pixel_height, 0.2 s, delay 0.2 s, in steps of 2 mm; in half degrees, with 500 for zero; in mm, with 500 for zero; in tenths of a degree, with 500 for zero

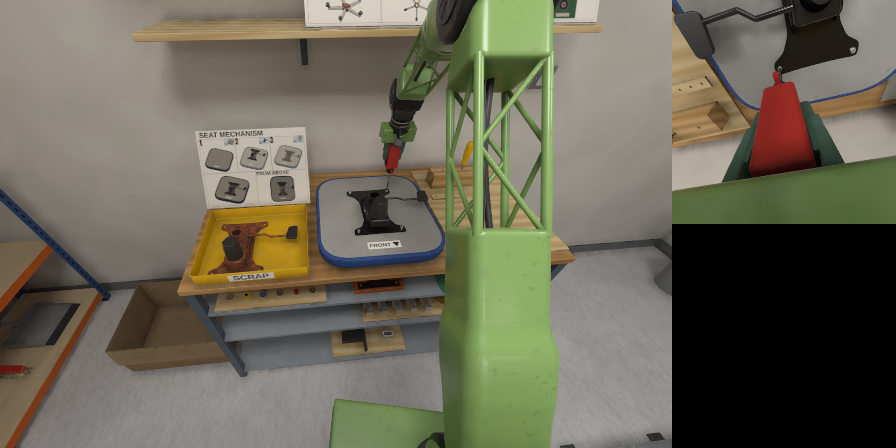R 204 524 902, -2 98 19, -99 0 -12, 41. Base. Camera 1534, 0 69 72, 100 0 0

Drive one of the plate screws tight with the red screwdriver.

R390159501500500500490 B500500500
